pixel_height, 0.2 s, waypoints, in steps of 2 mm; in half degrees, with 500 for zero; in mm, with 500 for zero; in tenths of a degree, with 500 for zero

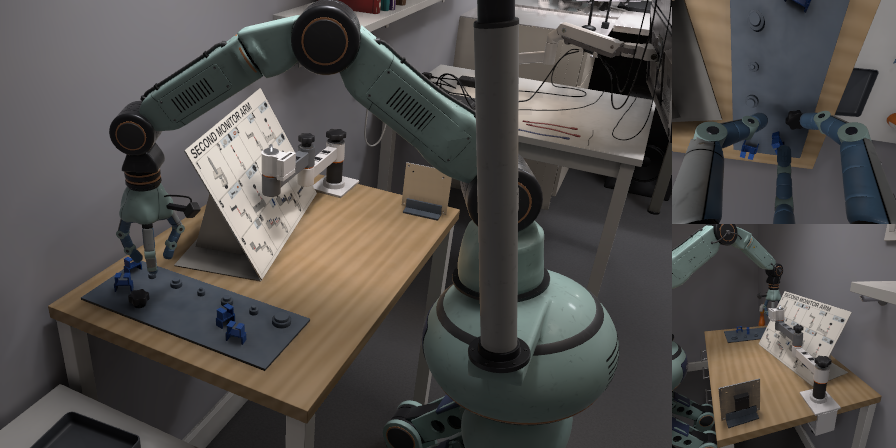R -306 647 1028, 1 100 0, -73 1 -69, 44, tips 0 -30 146, 26 15 147, -26 15 147. Base. Camera 1529, 2 48 88, 100 -5 0

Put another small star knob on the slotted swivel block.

R140272428500485501501t500499501i500500500m500500500 B500500500
